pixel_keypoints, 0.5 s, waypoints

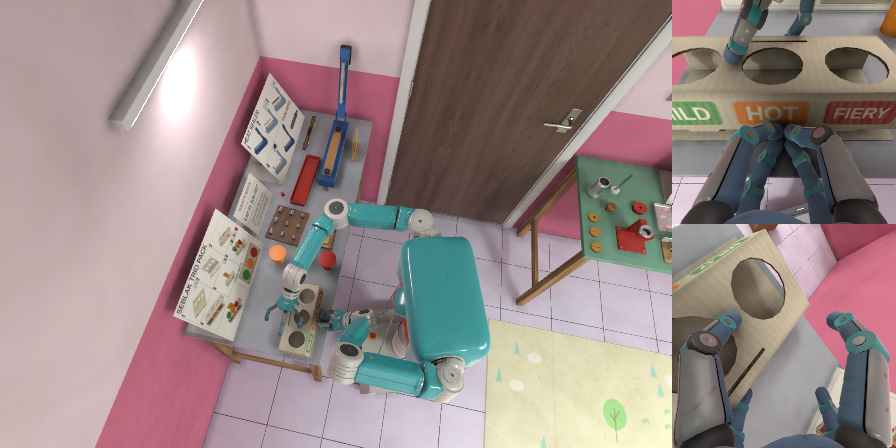R -200 371 1554, -24 88 40, -97 -24 -6, 112, tips 0 -62 124, 62 0 123, 0 63 123, -63 0 123. L -59 379 1614, -79 13 60, -27 -95 -15, 7, tips 0 10 123, 10 0 123, 0 -11 123, -11 0 123. Base. Camera 1625, 1 -46 -89

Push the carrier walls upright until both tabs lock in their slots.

R453606500464650500430638500t500500499i500500499m500500500r501500500 L508643503482636502485649503t500500501i500500500m500500500r500500500 B500500500
